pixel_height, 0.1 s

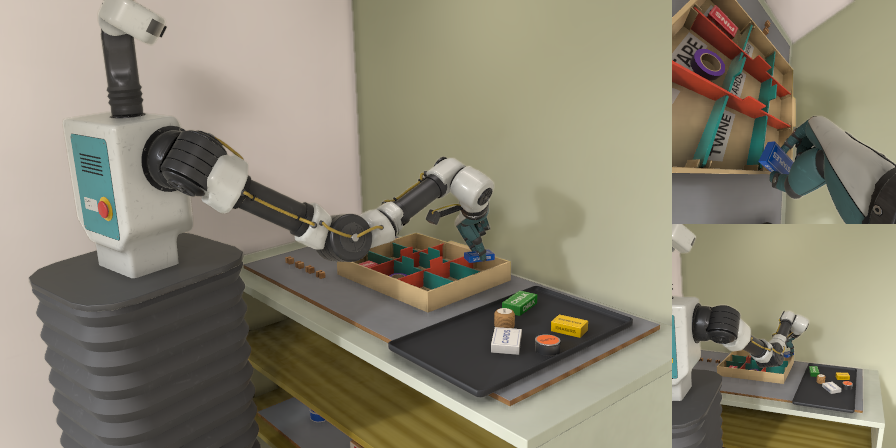R 304 586 1641, 35 94 8, -21 0 98, 18, tips 15 22 124, 15 66 125, 7 45 63, -10 42 56, -22 42 51. Base. Camera 689, -2 29 96, 100 6 0

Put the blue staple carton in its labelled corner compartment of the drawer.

R477246103499509499485t501511498i501489497m500500500r500499501l501499501 B500500500
